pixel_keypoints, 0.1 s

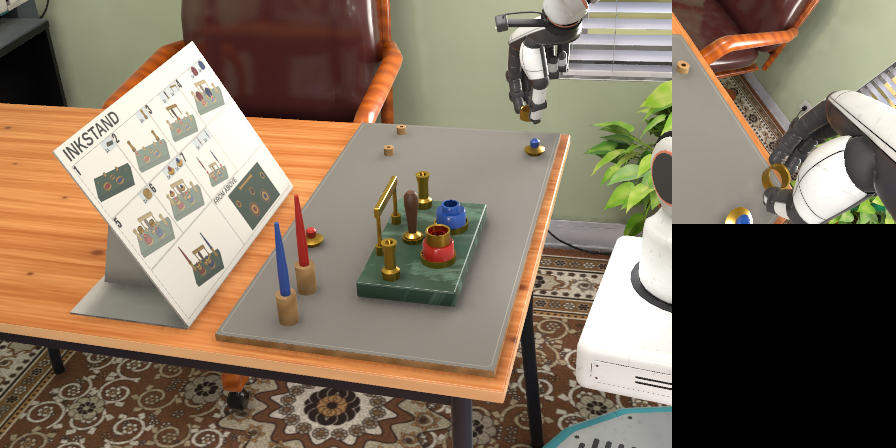R 345 -209 1706, 8 86 50, -16 -48 86, 26, tips 22 41 177, 34 88 178, 9 88 178, -14 58 84, -30 57 77. Camera 1513, -8 -86 -50

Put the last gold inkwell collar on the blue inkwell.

R682212480684316484680306477t501509497i499494499m500495498r500501496l500501497
